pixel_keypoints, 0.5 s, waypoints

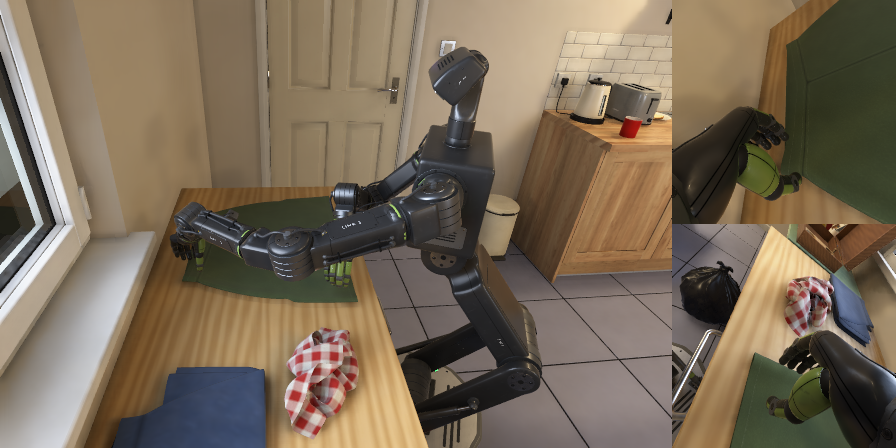R 24 142 1172, -5 85 52, -11 51 -85, 48, tips 15 18 124, 21 79 125, 4 81 125, -12 81 122, -28 83 109. L -387 103 1182, -5 86 51, 51 47 -72, 48, tips 15 -17 124, 21 -79 125, 4 -81 125, -12 -81 121, -27 -83 109. Base. Camera 1574, 5 -86 -51

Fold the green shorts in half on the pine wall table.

R514533482511575486511601478t500497500i501500500m500498500r500500500l500500500 L352500507361566503355543509t500503500i500499500m500502500r500500500l500501500 B500500500
